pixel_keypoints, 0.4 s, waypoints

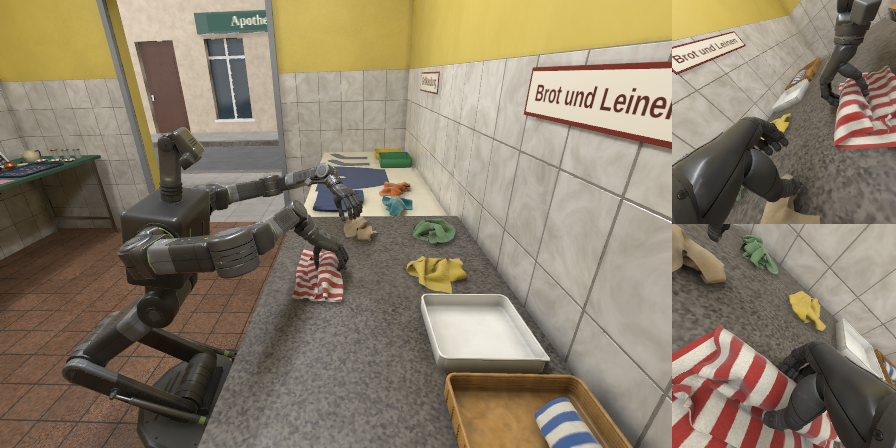R -15 135 1093, 7 91 41, 100 -7 0, 58, tips 15 2 124, 20 75 126, 4 73 125, -13 70 121, -28 90 109. L 44 -26 1275, 24 97 5, -46 7 88, 50, tips 15 -14 125, 21 -79 125, 4 -79 125, -13 -80 122, -28 -81 109. Base. Camera 604, -3 -91 -41

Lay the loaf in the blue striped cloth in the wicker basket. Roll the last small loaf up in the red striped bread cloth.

R491516504480565503507563504t500502500i501517499m500519499r500522500l500503499 L503443500506490504516487496t500500500i500500500m500500500r500500500l500500500 B500500500
